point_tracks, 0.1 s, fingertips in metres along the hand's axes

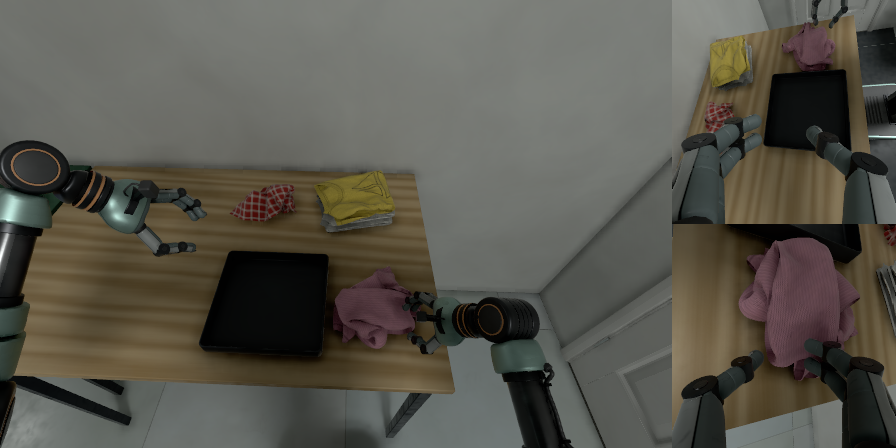R 169 216 706, -42 28 86, 4 -95 32, 44, tips 0 -31 145, 12 30 146, -12 30 147. L -271 10 598, 57 36 74, 0 90 -44, 49, tips 0 34 146, 12 -33 147, -12 -33 147. Base. Head 0 49. Camera 1529, 0 -66 -75
0: (451.5, 319.9, 0.602)
1: (412.1, 335.9, 0.695)
2: (411.0, 305.9, 0.716)
3 thumb: (0.000, -0.031, 0.145)
4 index: (0.012, 0.030, 0.146)
5 middle: (-0.012, 0.030, 0.147)
10: (122.1, 202.6, 0.509)
11: (186.5, 245.7, 0.583)
12: (193.8, 212.3, 0.613)
13 thumb: (0.000, 0.034, 0.146)
14 index: (0.012, -0.033, 0.147)
15 middle: (-0.012, -0.033, 0.147)
base: (0.000, 0.000, 0.000)
head: (-0.001, 0.851)

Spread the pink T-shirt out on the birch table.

0: (447.0, 322.5, 0.609)
1: (408.6, 337.3, 0.704)
2: (407.9, 307.4, 0.724)
5 middle: (-0.012, 0.029, 0.146)
10: (122.3, 202.5, 0.509)
11: (186.6, 245.7, 0.582)
12: (194.0, 212.2, 0.613)
13 thumb: (0.000, 0.033, 0.146)
15 middle: (-0.012, -0.032, 0.147)
